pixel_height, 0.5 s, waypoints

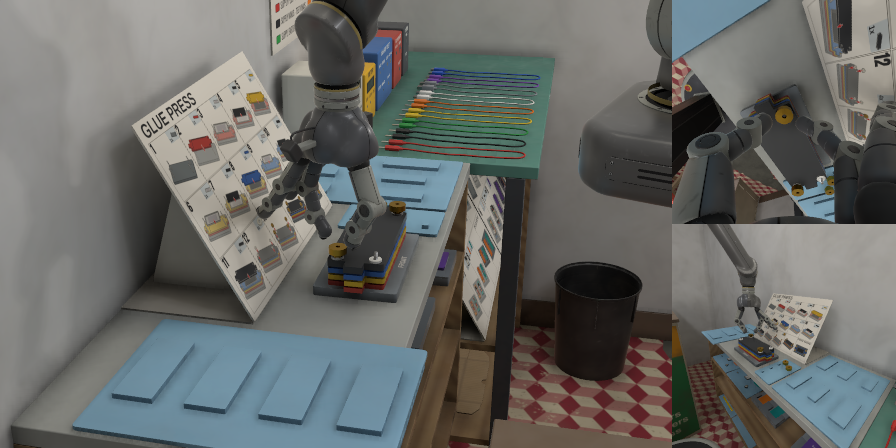R -2 519 1197, 0 100 1, -74 -1 68, 29, tips 0 -27 175, 30 115 165, 0 25 178, -30 124 157. Base. Camera 616, 0 39 92, 100 1 0

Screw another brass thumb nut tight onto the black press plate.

R337240079500397500500t500500500i500507495m500500500r500500501 B500500500
